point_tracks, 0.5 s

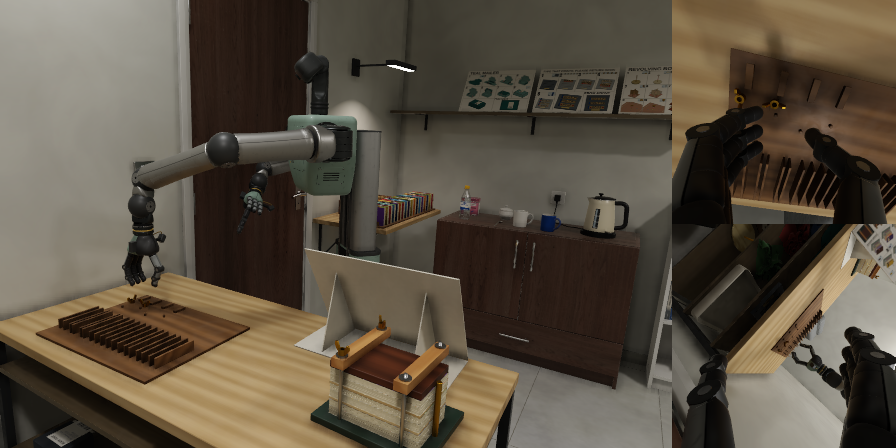R -360 -16 1913, -9 71 -69, 53 -55 -64, 126, tips 0 -76 145, 23 74 147, 0 74 147, -23 74 147. L -587 173 1464, -3 98 20, 92 10 -37, 47, tips 0 33 144, 23 -32 147, 0 -32 147, -23 -32 147. Base. Camera 592, 4 -98 -21
0: (252.2, 198.8, 1.997)
1: (238.7, 228.9, 1.960)
2: (253.5, 208.6, 1.867)
3: (0.000, -0.076, 0.145)
4: (0.023, 0.074, 0.147)
5: (0.000, 0.074, 0.147)
6: (-0.023, 0.074, 0.147)
10: (142.9, 241.3, 1.440)
11: (153.4, 280.6, 1.452)
12: (136.6, 277.5, 1.476)
13: (0.000, 0.033, 0.144)
14: (0.023, -0.032, 0.147)
15: (0.000, -0.032, 0.147)
16: (-0.023, -0.032, 0.147)
base: (0.000, 0.000, 0.000)

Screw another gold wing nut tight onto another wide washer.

0: (252.3, 198.8, 1.996)
1: (238.7, 228.9, 1.960)
2: (253.5, 208.6, 1.866)
4: (0.023, 0.074, 0.146)
10: (140.7, 249.0, 1.460)
11: (151.3, 287.7, 1.472)
12: (134.5, 284.6, 1.495)
